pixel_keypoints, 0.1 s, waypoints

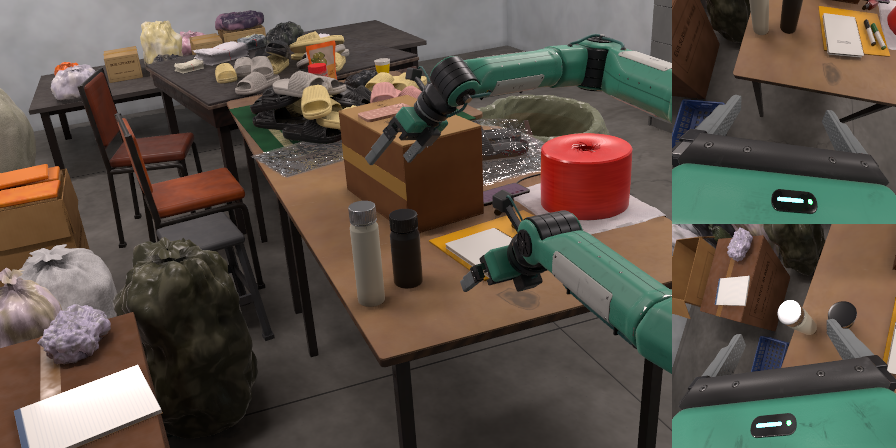R 113 -137 1488, -52 61 60, 70 -10 71, 110. L 276 88 1240, -14 33 94, 95 -22 22, 110. Camera 870, -11 -90 -42

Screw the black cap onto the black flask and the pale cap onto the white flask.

done
